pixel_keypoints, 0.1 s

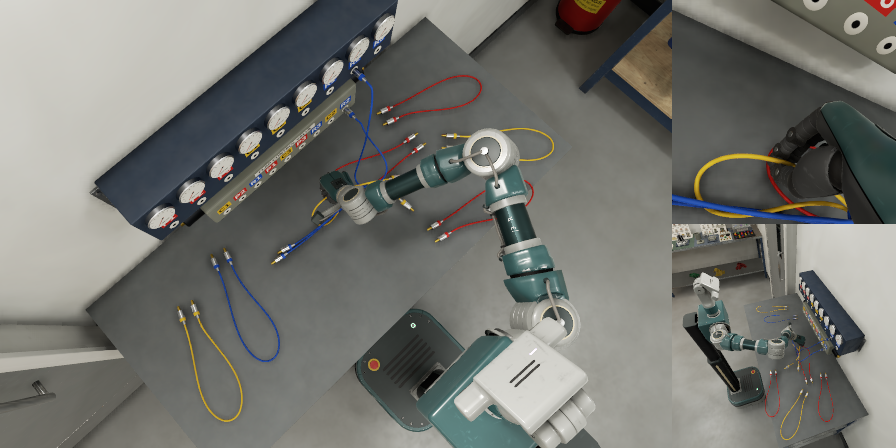R -20 -77 1319, -8 27 96, -44 -87 21, 0, tips 15 43 124, 23 49 125, 6 49 125, -10 41 65, -21 39 59. Base. Camera 1322, 0 -22 -97

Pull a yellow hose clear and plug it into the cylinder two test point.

R494436491t503525487i497488495m498486492r500500498l501499498 B500500500
